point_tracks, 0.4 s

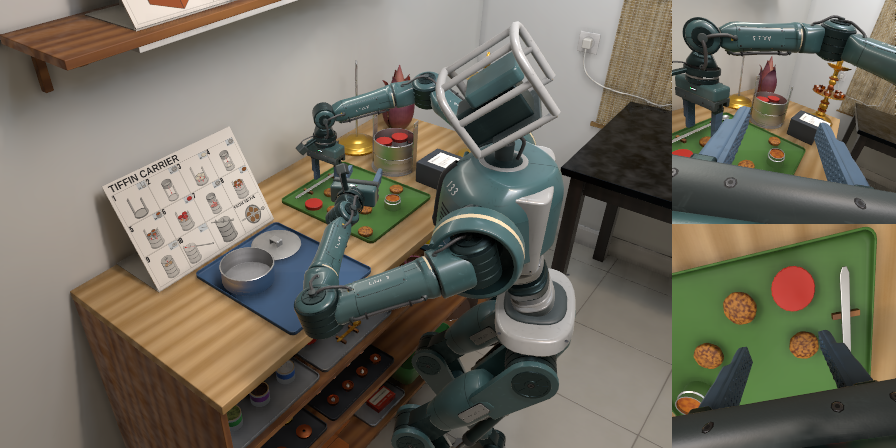R -27 -137 1884, 4 82 57, -78 -33 53, 70. L 73 -132 1590, 28 -56 78, 96 13 -25, 68. Base. Camera 1050, -3 -82 -57
0: (324.2, 142.5, 1.815)
1: (337.7, 182.3, 1.860)
2: (314.8, 173.6, 1.907)
10: (351.3, 196.2, 1.497)
11: (380.2, 173.3, 1.579)
12: (346.9, 169.5, 1.601)
base: (0.000, 0.000, 0.000)

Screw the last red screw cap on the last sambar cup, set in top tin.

0: (309.6, 149.1, 1.805)
1: (324.7, 188.0, 1.855)
2: (299.1, 181.1, 1.892)
10: (351.4, 196.1, 1.497)
11: (380.4, 173.2, 1.579)
12: (347.1, 169.4, 1.601)
